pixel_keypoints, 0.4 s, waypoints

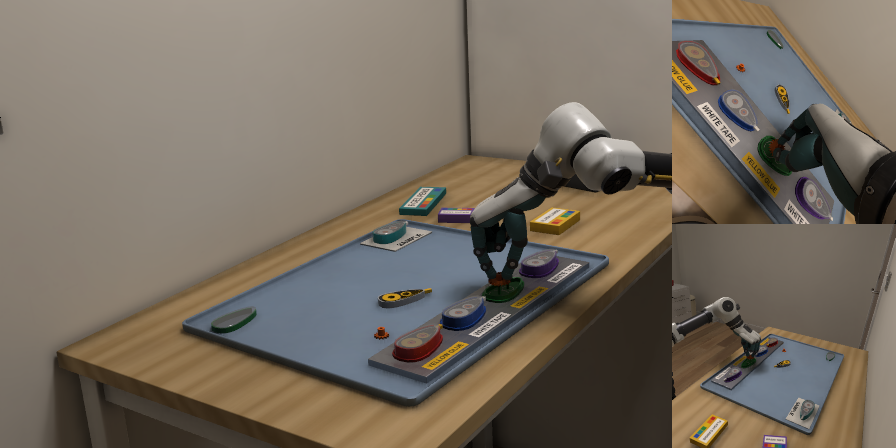R 235 66 1314, 8 95 31, -93 -4 36, 0, tips 16 36 124, 16 57 126, 6 43 68, -10 41 61, -21 40 55. Base. Camera 546, -8 -95 -31

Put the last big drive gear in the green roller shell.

R657449500t500504499i501495499m500500500r500500500l500500500 B501500500
